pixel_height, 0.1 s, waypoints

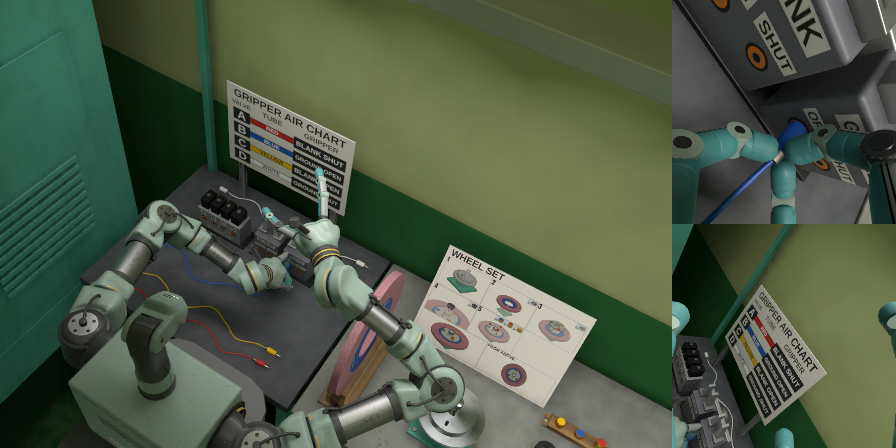R 29 1046 922, -30 7 95, 94 -13 31, 142, tips 0 -82 147, 71 41 147, -71 41 147. L -5 1584 1126, 37 68 63, 34 -73 59, 8, tips 0 10 130, 11 -7 132, -11 -7 132. Base. Camera 1637, 7 77 64, 100 -9 0

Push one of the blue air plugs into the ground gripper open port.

R303202590500500500500 L282270051501501500492t500498498i491506494m509506494 B501499500
